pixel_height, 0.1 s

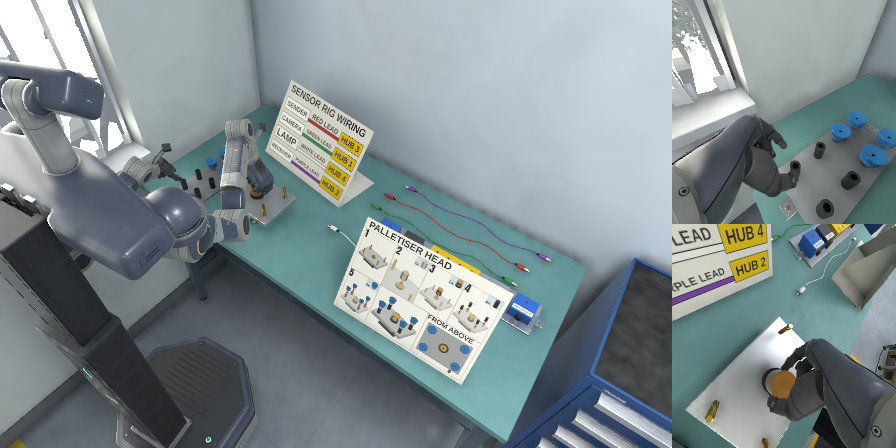R -226 1071 1084, -33 92 18, 81 38 -44, 27, tips 17 18 124, 16 74 125, 6 45 62, -10 43 56, -22 42 51. L -522 1091 1159, 44 84 32, 58 1 -82, 23, tips 15 -20 124, 15 -74 126, 6 -44 74, -10 -40 66, -21 -39 60. Base. Camera 1176, 3 76 65, 100 -4 0

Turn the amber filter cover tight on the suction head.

R256186106500518501485t500521495i502480495m500499500r500500500l500500500 L175173085500500500499t500500500i500500500m500500499r500499500l499500499 B500500500
